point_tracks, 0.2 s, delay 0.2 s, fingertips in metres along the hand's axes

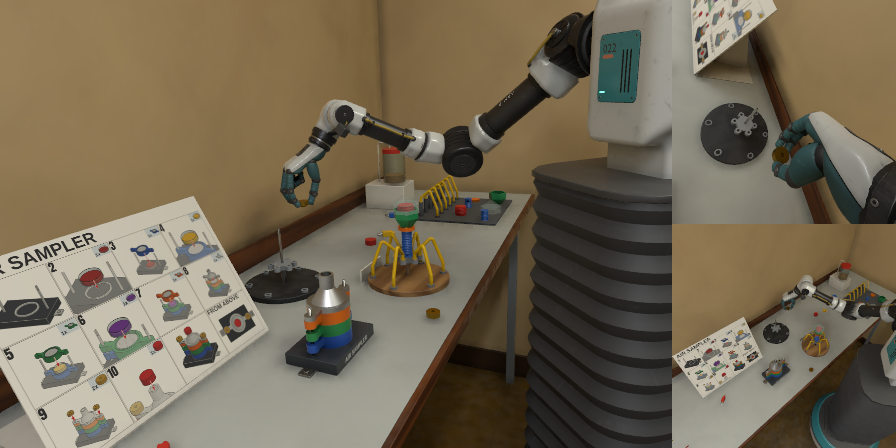R -81 -57 1218, 7 96 28, -95 15 -26, 19, tips 15 29 124, 24 63 125, 6 63 125, -10 42 56, -22 42 51. Base. Camera 461, -7 -96 -28
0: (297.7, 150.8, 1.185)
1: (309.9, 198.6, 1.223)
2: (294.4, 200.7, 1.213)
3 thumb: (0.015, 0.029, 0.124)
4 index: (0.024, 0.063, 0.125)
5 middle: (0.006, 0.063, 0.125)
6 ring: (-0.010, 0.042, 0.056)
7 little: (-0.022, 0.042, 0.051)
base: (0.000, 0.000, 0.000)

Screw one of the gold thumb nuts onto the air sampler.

0: (288.5, 138.6, 1.125)
1: (298.3, 189.5, 1.163)
2: (288.6, 191.2, 1.152)
3 thumb: (0.017, 0.049, 0.118)
4 index: (0.022, 0.052, 0.121)
5 middle: (0.006, 0.054, 0.121)
6 ring: (-0.010, 0.042, 0.057)
7 little: (-0.021, 0.042, 0.051)
